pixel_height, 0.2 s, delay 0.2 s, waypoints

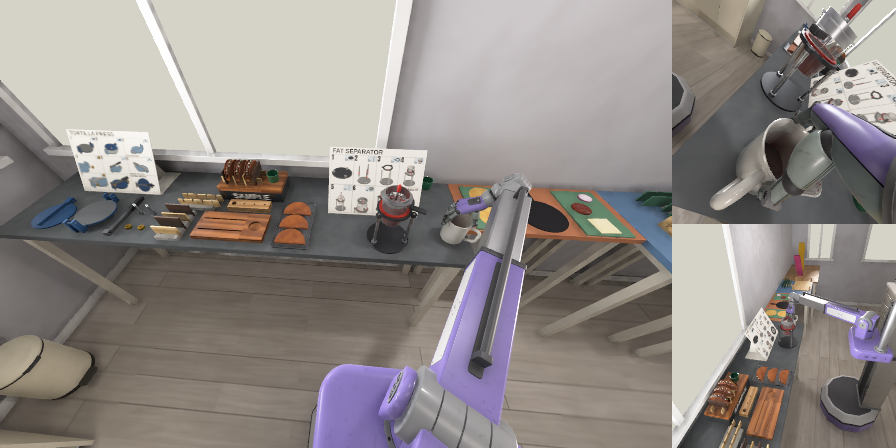R 491 683 611, -1 100 -1, -98 0 18, 92, tips 15 -6 122, 21 105 118, 4 98 123, -13 95 120, -28 94 102. Base. Head 5 48. Camera 780, 0 74 67, 100 0 0

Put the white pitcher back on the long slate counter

R456225088500500500484t499540499i498483504m501483500r501494500l500500500 B500500500
